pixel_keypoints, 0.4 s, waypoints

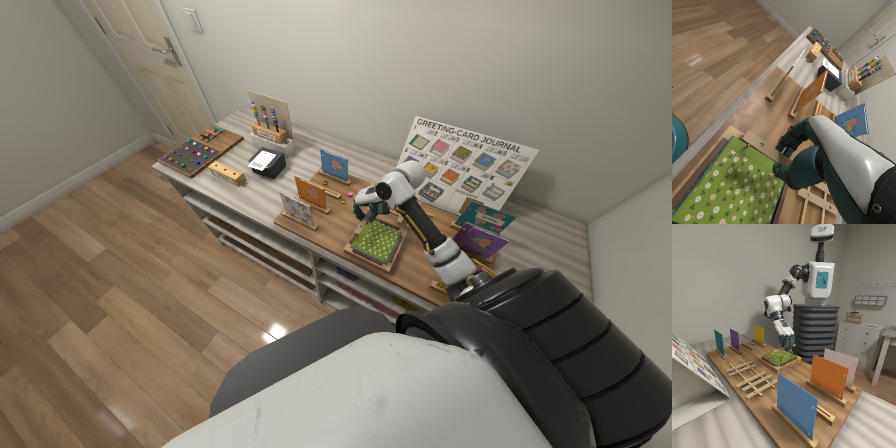R 102 -21 750, 11 62 78, -86 -33 38, 13, tips 15 33 124, 24 62 125, 6 61 125, -10 41 57, -22 41 51. Base. Head -25 55. Camera 733, 0 -57 -82

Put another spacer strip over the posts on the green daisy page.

R526462524529500524524498517t501515495i499493498m500493497r499501499l500500500 B500500500
